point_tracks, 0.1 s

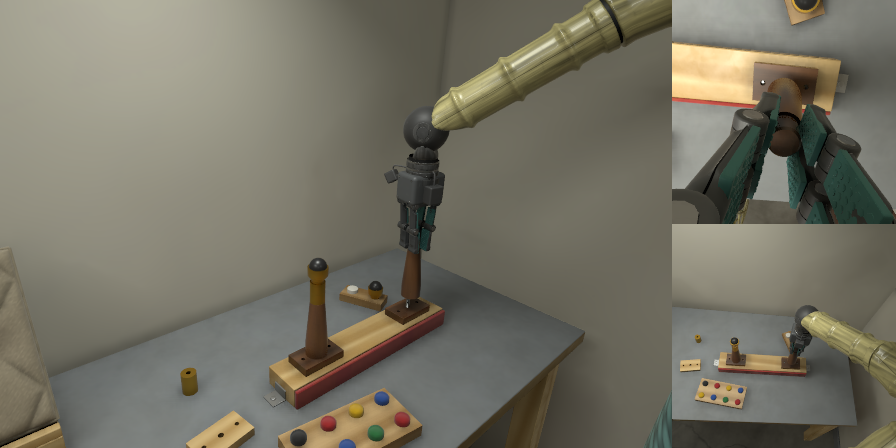R 166 34 926, -2 93 37, 87 -16 47, 18. Camera 581, 3 -93 -36
0: (419.6, 184.3, 0.882)
1: (406.9, 241.1, 0.917)
2: (421.2, 237.7, 0.935)

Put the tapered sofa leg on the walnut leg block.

0: (418.0, 186.9, 0.887)
1: (408.6, 242.2, 0.927)
2: (416.1, 240.5, 0.937)
